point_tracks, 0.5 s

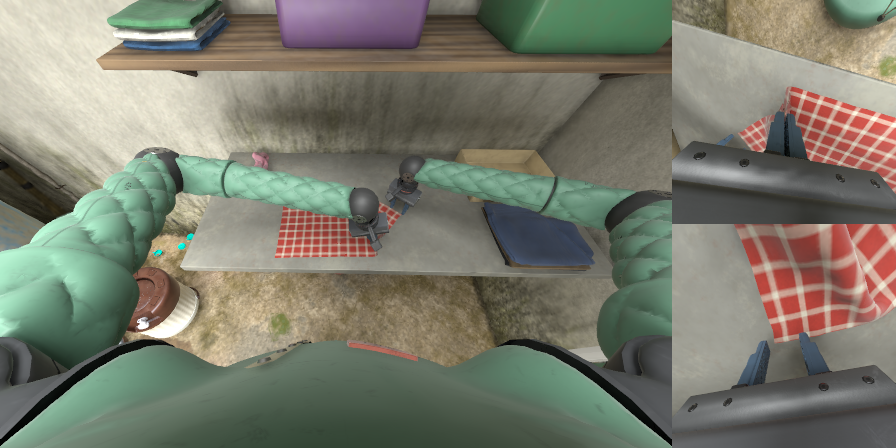R 250 -63 899, 1 54 84, -78 -53 34, 42. L 123 47 742, 28 45 85, -96 14 24, 3. Base. Head 0 55. Camera 1571, 0 -57 -82
0: (404.9, 187.1, 0.798)
1: (404.0, 211.2, 0.888)
2: (390.6, 203.4, 0.909)
10: (366.4, 220.4, 0.640)
11: (368.9, 237.6, 0.744)
12: (375.7, 236.7, 0.739)
base: (0.000, 0.000, 0.000)
head: (0.000, 0.960)

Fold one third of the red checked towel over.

0: (404.8, 187.3, 0.799)
1: (404.2, 211.5, 0.889)
2: (390.2, 203.3, 0.911)
10: (366.2, 220.3, 0.640)
11: (369.0, 237.5, 0.744)
12: (375.3, 236.7, 0.739)
head: (0.003, 0.959)
